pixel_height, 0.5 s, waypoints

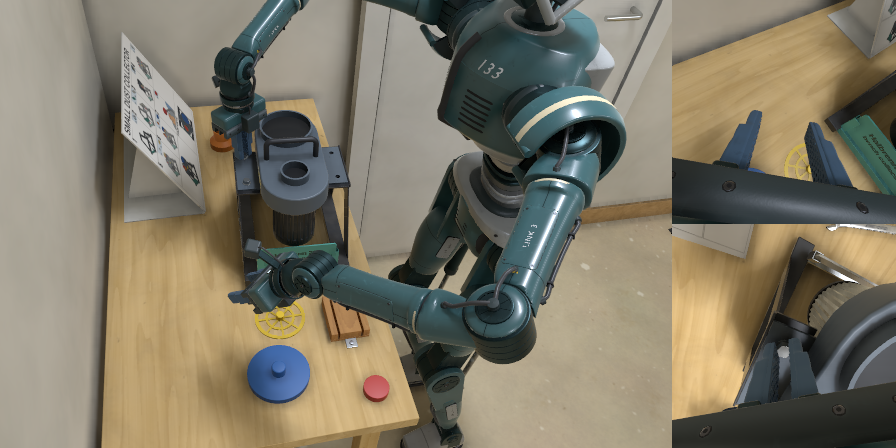R -146 859 1042, 4 100 -1, 67 -2 74, 12. L -109 899 700, -61 69 39, 53 0 85, 45. Base. Camera 1084, 5 72 70, 100 -6 0

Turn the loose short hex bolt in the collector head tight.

R242150225504587500515 L244286186 B500500500
